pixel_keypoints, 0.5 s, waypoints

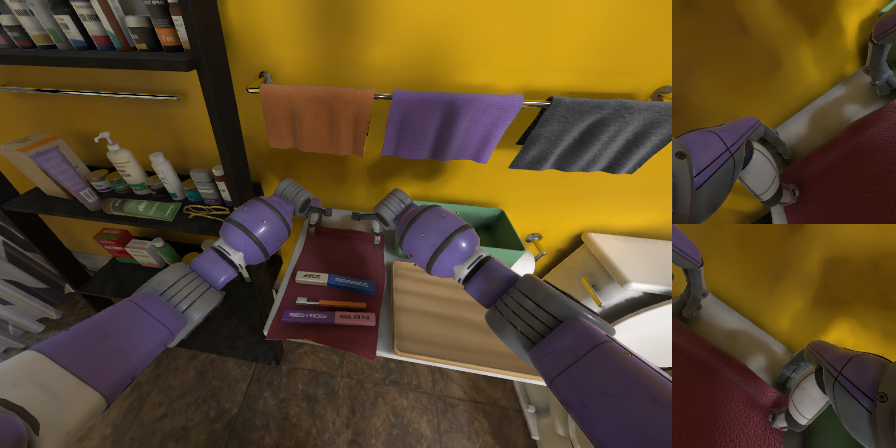R 128 31 700, 0 71 70, 16 -70 70, 39, tips 15 20 124, 24 73 125, 6 73 126, -10 40 66. L -67 7 724, 0 71 70, -16 70 -70, 38, tips 15 -20 124, 24 -73 125, 6 -73 125, -10 -40 66. Base. Head 9 45. Camera 533, 0 -71 -70

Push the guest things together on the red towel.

R545462459539518468540501460t500507499i500496500m500493499r500501499 L473451460474504470477488461t500494500i500506500m500505500r500500500 B500500500 E501500
